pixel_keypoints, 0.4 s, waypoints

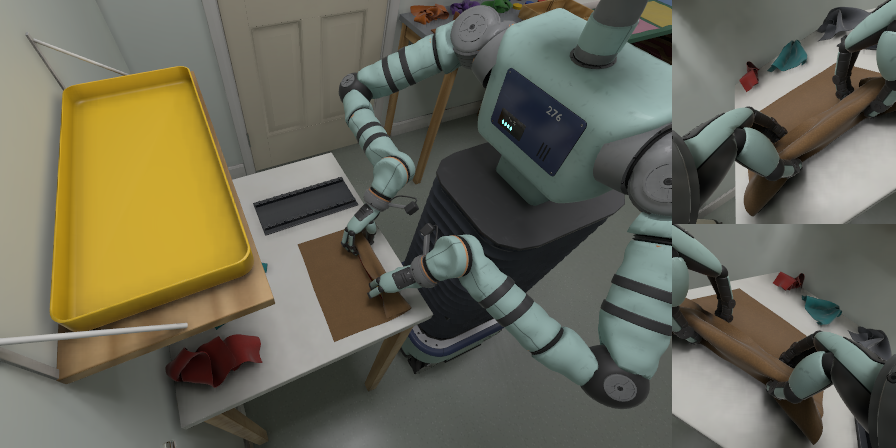R 61 59 819, 9 78 61, -91 31 -26, 20, tips 13 22 104, 18 54 105, 4 56 105. L 105 140 761, -15 36 92, 91 -31 26, 26, tips 12 -20 104, 18 -58 106, 3 -59 105. Base. Camera 709, 3 -59 -80

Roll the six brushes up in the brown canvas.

R521475501530532499517538502t500501500i500500500m500500499 L562574499553587498537596500t500499501i500501500m500500501 B500500500
